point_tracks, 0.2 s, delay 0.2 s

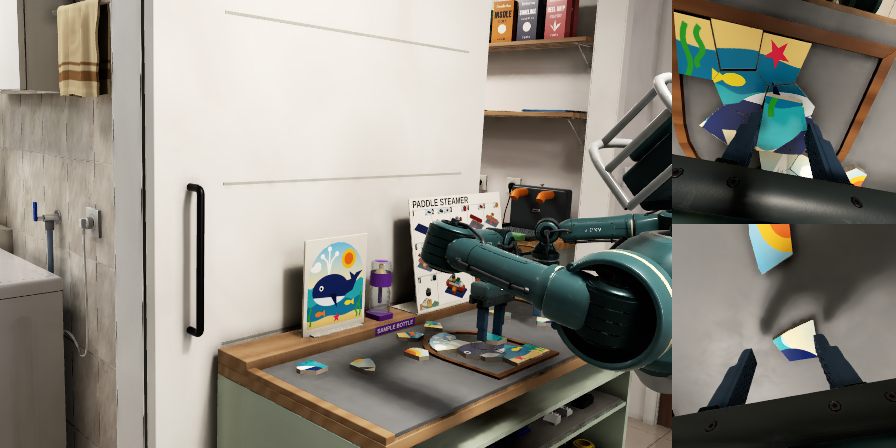R 541 223 1764, -3 99 15, 53 -11 84, 64. L 346 246 1507, -4 99 14, -74 7 -67, 48. Base. Camera 520, 4 -99 -15
0: (543.8, 262.9, 1.746)
1: (535.5, 310.9, 1.729)
2: (544.3, 304.0, 1.799)
10: (492.8, 280.4, 1.489)
11: (479.7, 335.1, 1.484)
12: (497.3, 329.8, 1.529)
base: (0.000, 0.000, 0.000)

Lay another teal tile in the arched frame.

0: (544.0, 264.0, 1.757)
1: (536.0, 311.8, 1.741)
2: (544.3, 304.6, 1.812)
10: (512.9, 278.8, 1.554)
11: (501.2, 331.1, 1.550)
12: (516.1, 326.1, 1.594)
